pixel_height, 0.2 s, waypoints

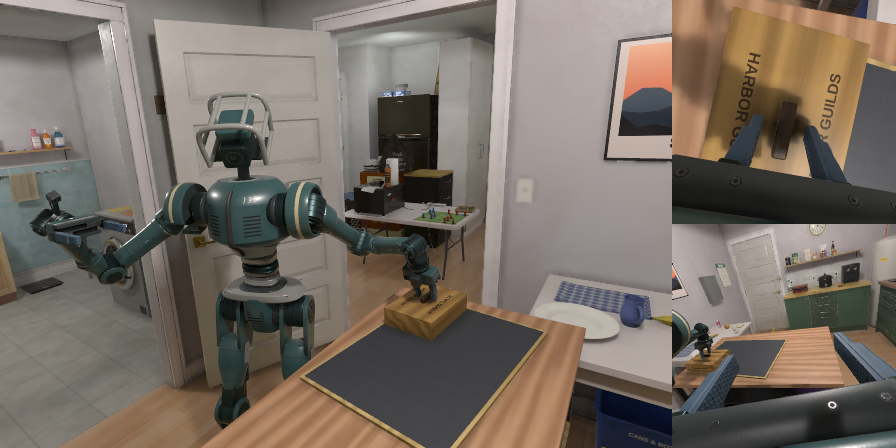R -600 257 961, 91 7 -42, -42 -3 -91, 110. L 273 594 1235, 25 93 28, 75 0 -66, 48. Base. Camera 685, -1 26 97, 100 5 0

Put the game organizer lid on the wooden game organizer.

R099233428 L427288112500500500502 B500500500
